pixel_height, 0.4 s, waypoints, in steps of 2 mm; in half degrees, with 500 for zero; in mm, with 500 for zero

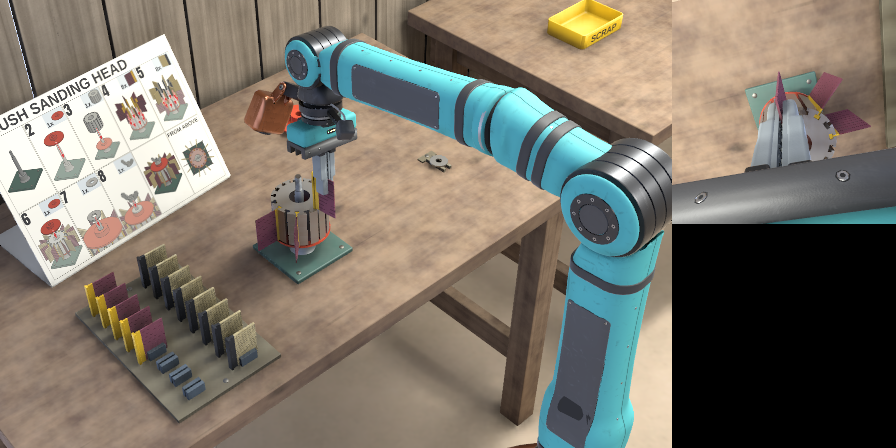R -46 1043 1311, 1 98 -20, -76 -12 -64, 1. Camera 2025, -2 65 76, 100 3 0

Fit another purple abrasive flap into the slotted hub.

R324190488516500500499
